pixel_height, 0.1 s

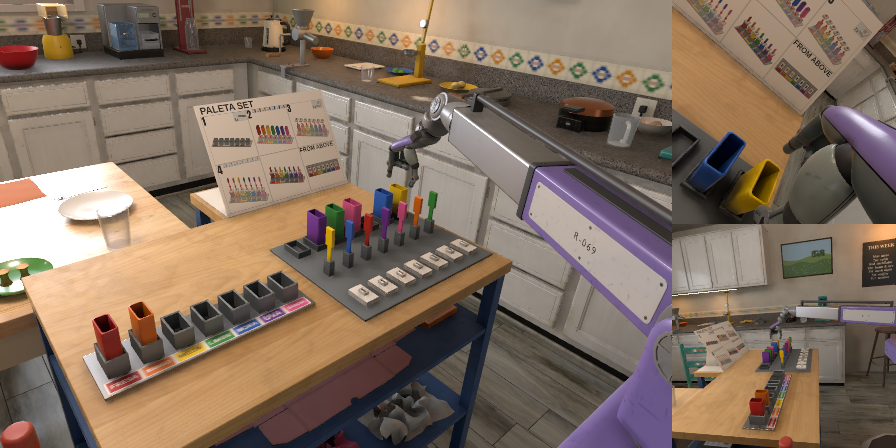R 186 472 1197, 0 100 0, -65 0 76, 38, tips 15 9 122, 15 86 123, 6 37 87, -9 31 78, -18 32 70. Base. Camera 589, 2 46 89, 100 -4 0

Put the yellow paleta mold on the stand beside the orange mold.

R398179109500500500499t500500500i500500500m500500500r500500499l500500501
